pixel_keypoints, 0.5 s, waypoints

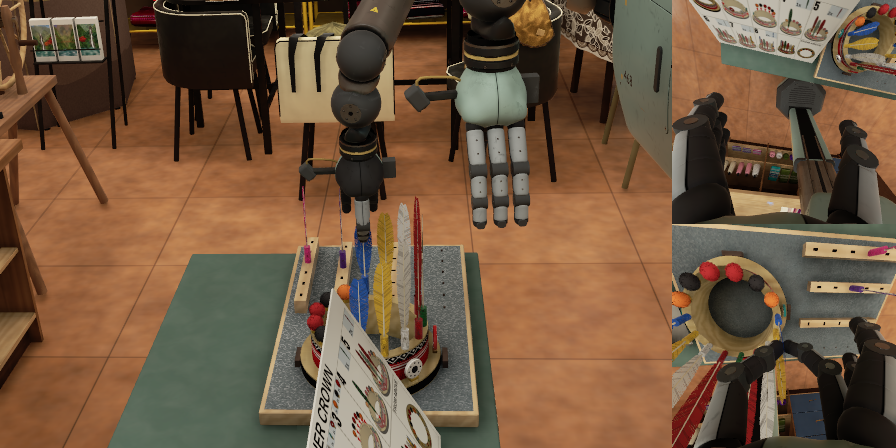R 44 10 1574, 6 83 55, -4 -55 84, 0, tips 0 -8 144, 23 78 144, 0 5 146, -23 79 145. L 178 -45 1111, 5 89 45, -5 -45 89, 126, tips 0 76 145, 23 -74 147, 0 -74 147, -23 -74 147. Base. Camera 1727, -5 -89 -45

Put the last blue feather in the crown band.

R522423503t500523486i500500500m500465475r500500500 L652295500 B500500500
